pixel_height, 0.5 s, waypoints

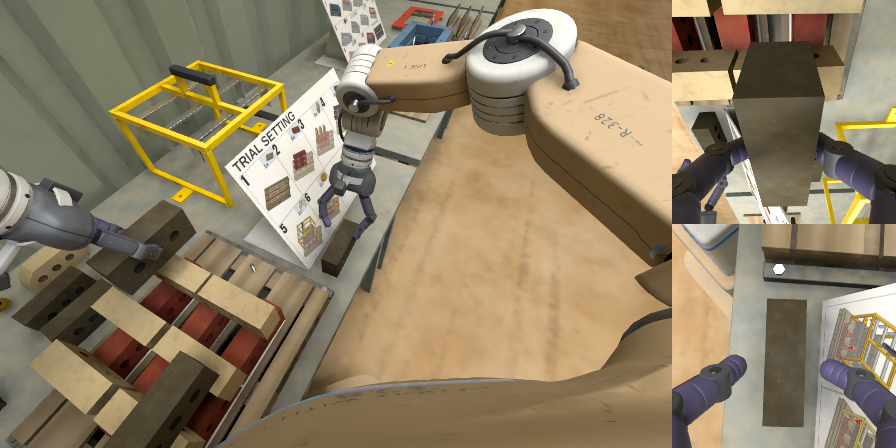R 15 499 366, -16 93 -34, -90 0 43, 53, tips 0 -35 146, 0 34 146. L -277 338 220, 16 93 34, -90 -1 44, 33, tips 0 24 145, 0 -26 146. Base. Camera 612, 0 80 60, 100 0 0

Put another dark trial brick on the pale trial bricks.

R342226112500500500499t500500500 L147259297499501499485t500470486i500544477 B500500500
